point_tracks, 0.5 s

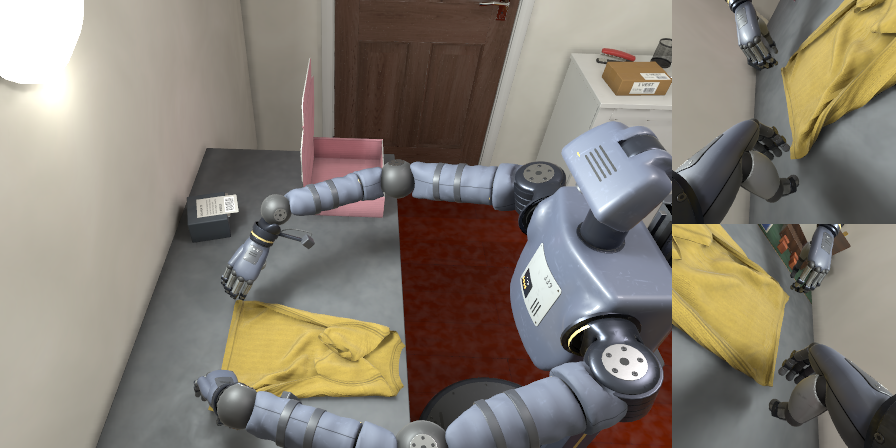R -226 157 1296, -32 59 74, -35 65 -67, 37, tips 15 21 124, 21 73 125, 4 73 125, -13 74 122, -28 76 109. L -241 379 1070, -33 73 60, 26 68 -68, 37, tips 15 -21 124, 21 -72 126, 4 -73 125, -12 -73 121, -27 -76 109. Base. Camera 1879, 1 -71 -70
0: (254.5, 260.1, 1.207)
1: (249.7, 277.7, 1.315)
2: (239.1, 294.5, 1.276)
3: (0.015, 0.021, 0.124)
4: (0.021, 0.073, 0.125)
5: (0.004, 0.073, 0.125)
6: (-0.013, 0.074, 0.122)
7: (-0.028, 0.076, 0.109)
10: (230.3, 374.8, 0.998)
11: (219.7, 419.8, 1.051)
12: (216.7, 394.4, 1.090)
13: (0.015, -0.021, 0.124)
14: (0.021, -0.072, 0.126)
15: (0.004, -0.073, 0.125)
16: (-0.012, -0.073, 0.121)
17: (-0.027, -0.076, 0.109)
base: (0.000, 0.000, 0.000)

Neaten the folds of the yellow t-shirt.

0: (258.1, 260.1, 1.211)
1: (248.6, 278.0, 1.315)
2: (241.5, 295.9, 1.275)
4: (0.021, 0.073, 0.126)
6: (-0.012, 0.073, 0.122)
7: (-0.028, 0.075, 0.109)
10: (233.2, 376.8, 0.997)
11: (217.8, 419.1, 1.052)
12: (219.5, 393.2, 1.092)
14: (0.021, -0.073, 0.126)
17: (-0.027, -0.075, 0.109)
